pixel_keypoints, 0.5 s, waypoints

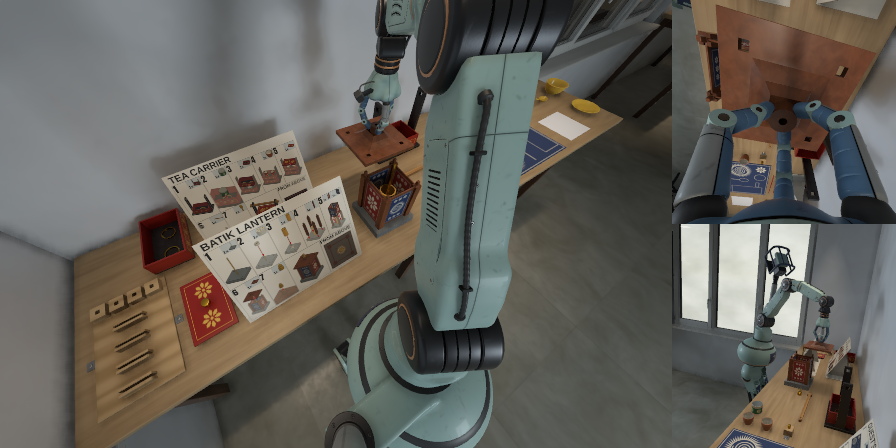R 119 -292 681, -2 56 83, -22 -81 54, 24, tips 0 -21 146, 16 11 147, -17 10 146. Base. Head -32 57. Camera 1550, 0 -54 -84

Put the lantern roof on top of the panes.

R574316429564385445561375435t500519491i479486486m518487489 B500500500 E500500
